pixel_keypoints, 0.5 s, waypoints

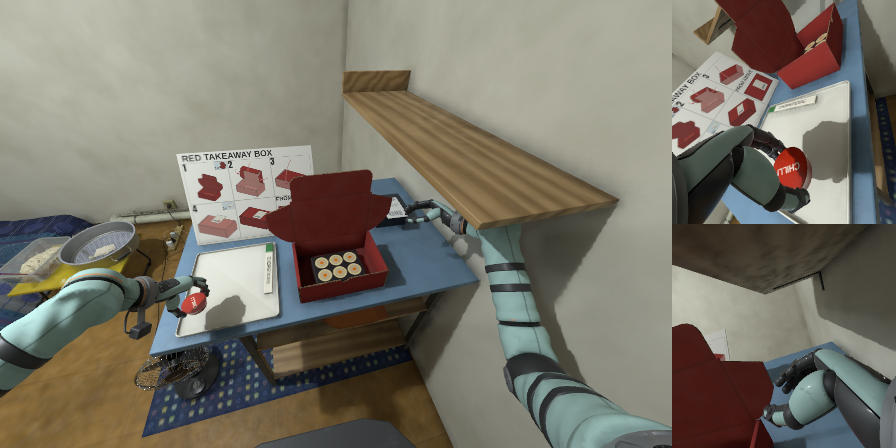R 206 -25 629, -91 22 36, 13 -67 73, 26, tips 13 20 105, 18 58 106, 3 58 105. L -348 194 547, -2 73 68, -44 60 -67, 47, tips 13 -11 104, 18 -71 105, 3 -70 105. Base. Head -11 36. Camera 1387, 2 -74 -68

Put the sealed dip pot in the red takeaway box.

R618469501573492505571479496 L368535490378598498395572483t501487499i500508500m500504499 B500500500
